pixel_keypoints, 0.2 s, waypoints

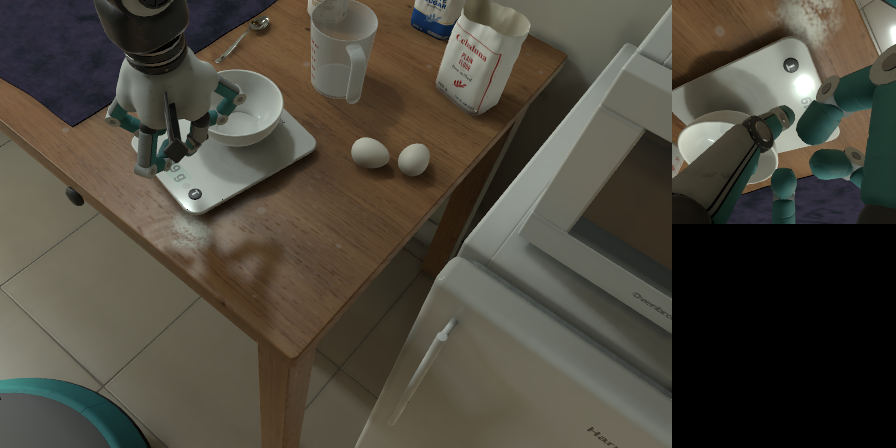R -180 -95 714, -3 49 87, -77 -56 29, 19, tips 0 0 147, 25 -8 109, 16 21 108, -16 21 109, -26 -8 109. Camera 664, 9 -56 -82

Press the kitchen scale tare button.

R329297518364409516340381517t500500500i500500500m500500500r500501499l500500499
